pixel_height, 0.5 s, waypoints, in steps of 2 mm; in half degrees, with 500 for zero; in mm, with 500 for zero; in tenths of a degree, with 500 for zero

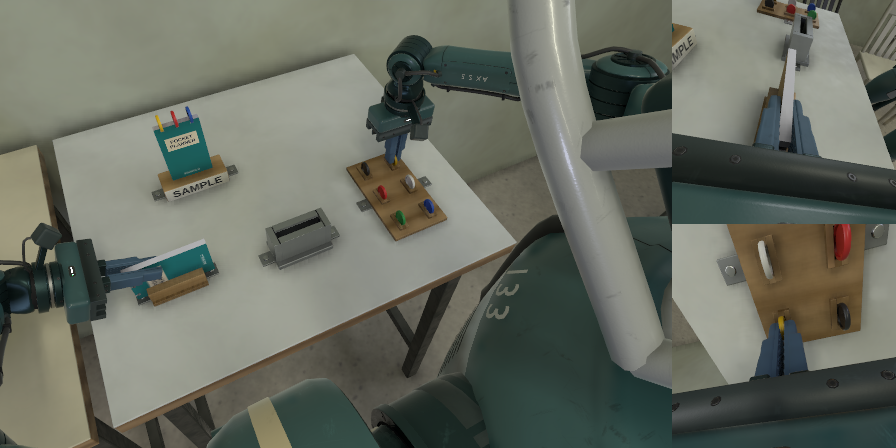R 122 659 648, -2 100 -1, -90 -2 -44, 4. L -269 625 368, 83 37 43, 46 1 -89, 10. Base. Camera 1492, 1 81 59, 100 -2 0

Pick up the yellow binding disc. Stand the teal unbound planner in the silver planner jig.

R396140435500500500496 L148244462496500508491
